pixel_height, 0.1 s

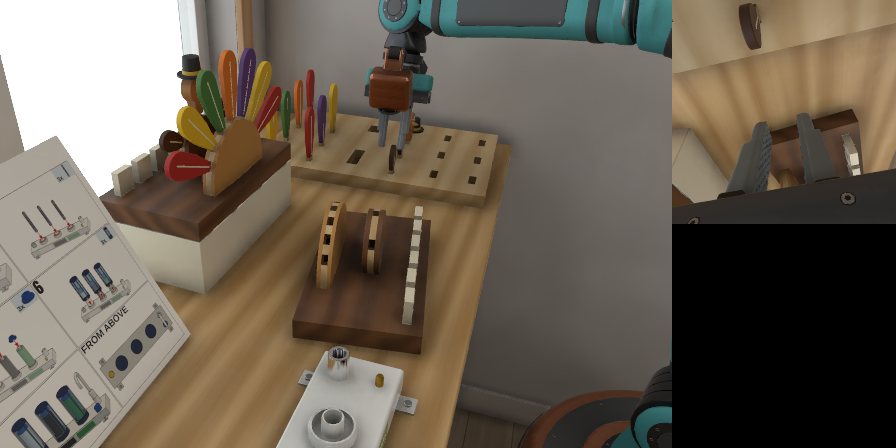R 111 434 1019, -9 95 -29, 96 0 -28, 24. Base. Camera 554, 1 51 86, 100 -3 0

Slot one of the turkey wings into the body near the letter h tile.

R393132113492502501500
